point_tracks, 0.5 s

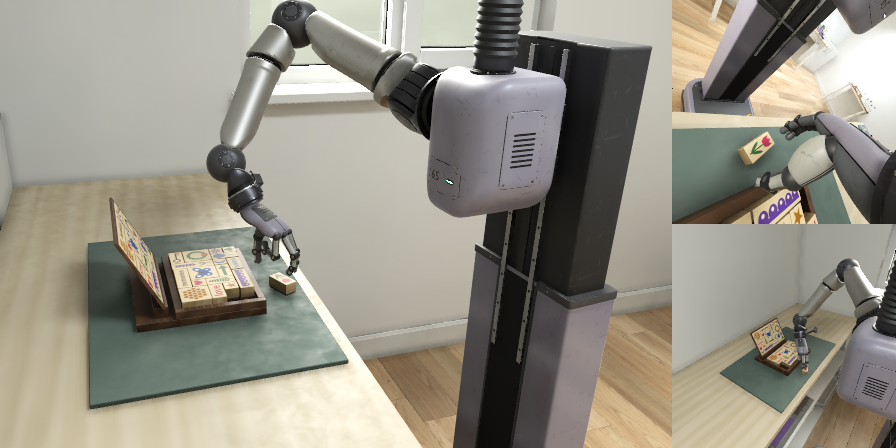R -113 71 1200, -3 93 37, 85 22 -47, 63, tips 13 2 104, 20 77 105, 5 77 105, -9 34 55. Base. Camera 580, 3 -93 -37
0: (273.3, 200.2, 1.156)
1: (255.6, 256.6, 1.220)
2: (292.1, 267.5, 1.181)
3: (0.013, 0.002, 0.104)
4: (0.020, 0.077, 0.105)
5: (0.005, 0.077, 0.105)
6: (-0.009, 0.034, 0.055)
base: (0.000, 0.000, 0.000)

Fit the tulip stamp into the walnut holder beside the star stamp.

0: (283.0, 205.5, 1.167)
1: (268.9, 259.3, 1.238)
2: (297.4, 274.1, 1.183)
5: (0.005, 0.078, 0.105)
6: (-0.009, 0.034, 0.054)
